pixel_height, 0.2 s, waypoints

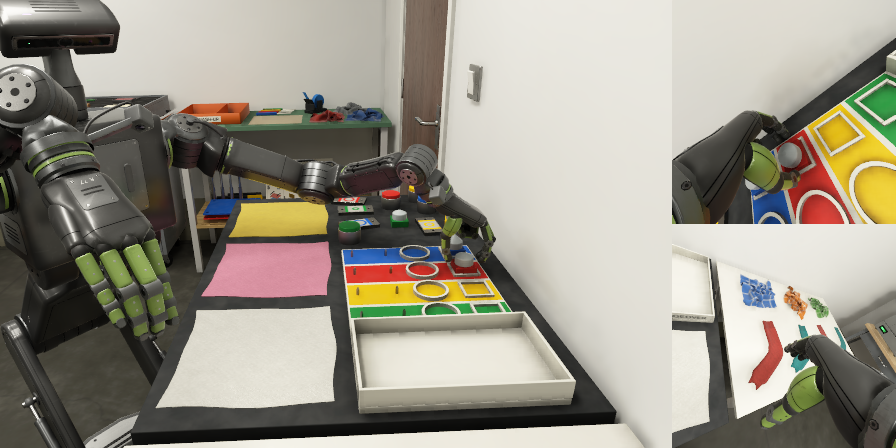R -220 264 439, 0 100 0, 77 0 -64, 96, tips 15 -12 123, 21 106 124, 4 106 125, -13 107 122, -28 104 102. L 260 447 891, 2 100 1, -100 2 -3, 52, tips 15 -13 124, 24 -81 125, 7 -80 125, -10 -40 65, -21 -39 59. Base. Camera 494, -1 38 92, 100 2 0

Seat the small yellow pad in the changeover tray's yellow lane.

R134297230500500500500 L465245067500500500501t500500500m500499500r500500501l500500500 B500500500
